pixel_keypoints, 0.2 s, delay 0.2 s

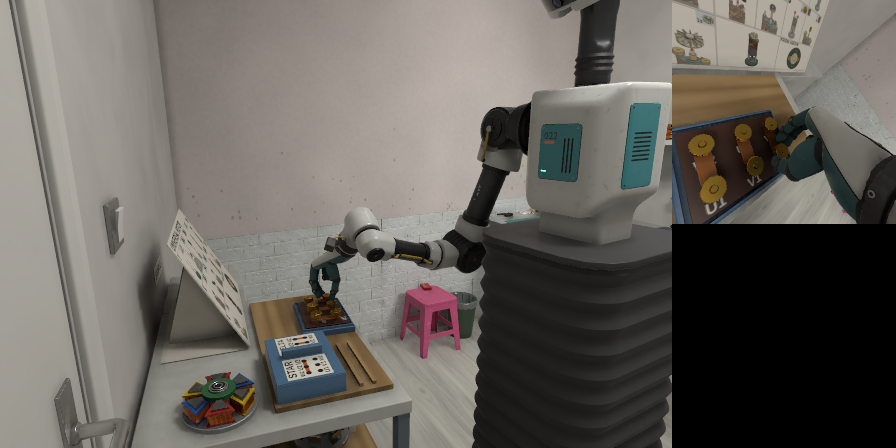R -27 184 1115, 2 97 22, -80 -12 59, 22, tips 15 28 124, 23 65 125, 6 65 125, -10 40 64, -21 39 58. Base. Camera 493, -3 -97 -23

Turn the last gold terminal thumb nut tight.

R489538501498606498483599504t500499500i500502500m500502500r500500501l500500502 B500500500
